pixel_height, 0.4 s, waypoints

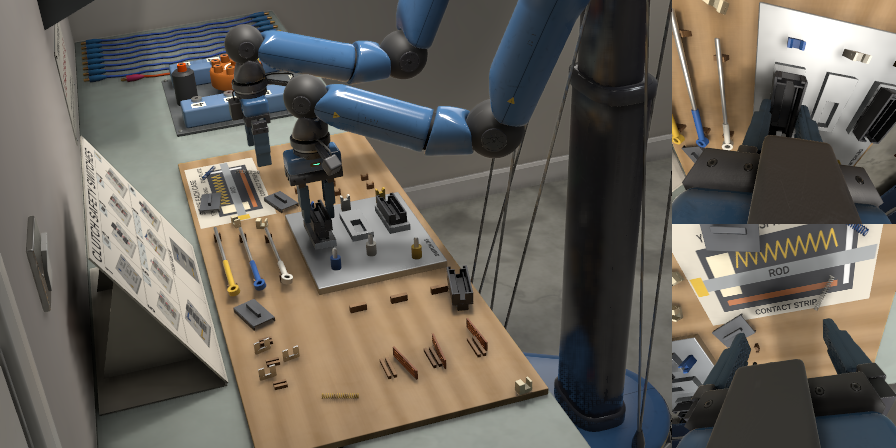R -224 796 1693, 0 100 0, -26 0 97, 94. L -101 812 1447, 0 100 0, 97 0 25, 33. Base. Camera 890, -4 50 86, 100 8 0

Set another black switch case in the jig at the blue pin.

R258148094 L317214071499499500496 B500500500
